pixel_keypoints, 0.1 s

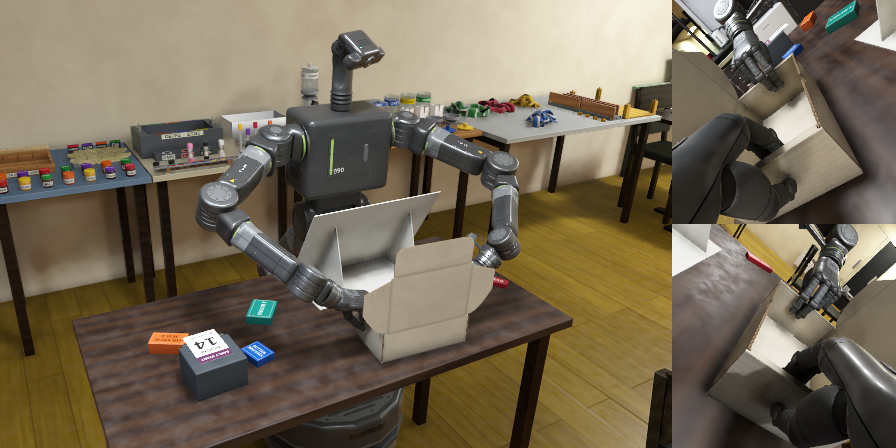R 69 253 1512, 24 85 47, 89 -39 24, 7, tips 16 43 122, 23 65 124, 7 65 123, -10 44 57, -22 42 51. L 297 217 1608, -27 94 23, 84 10 54, 5, tips 15 -44 122, 23 -64 125, 6 -65 124, -10 -43 56, -22 -41 51. Base. Camera 885, 3 -92 -40

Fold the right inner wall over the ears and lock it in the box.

R517597501523657503530652502t501500500i500500499m500500501r500499499l500500500 L624564503612626504607625507t499500500i500501500m500501500r500500499l500500500 B500500500
